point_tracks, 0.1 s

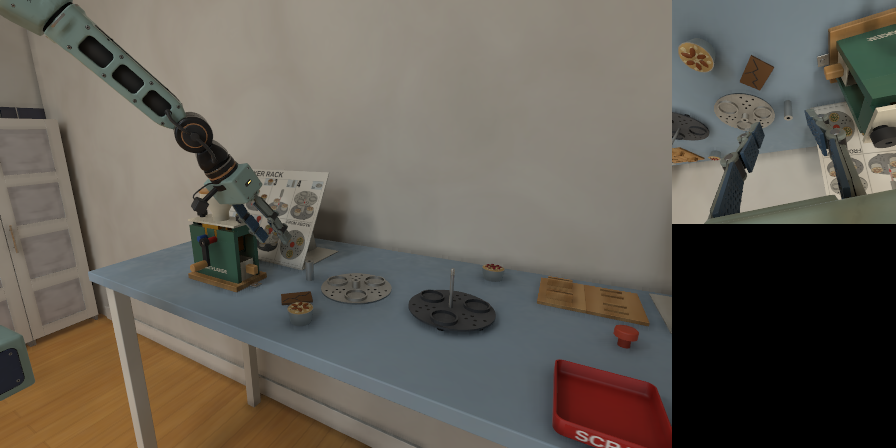R -150 24 815, 42 70 58, -81 0 59, 65. Base. Camera 373, -2 -97 -25
0: (241.2, 194.9, 0.745)
1: (283.8, 233.7, 0.789)
2: (258.4, 232.9, 0.840)
base: (0.000, 0.000, 0.000)

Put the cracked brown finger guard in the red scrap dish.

0: (242.8, 209.7, 0.755)
1: (286.1, 249.2, 0.780)
2: (267.3, 243.9, 0.849)
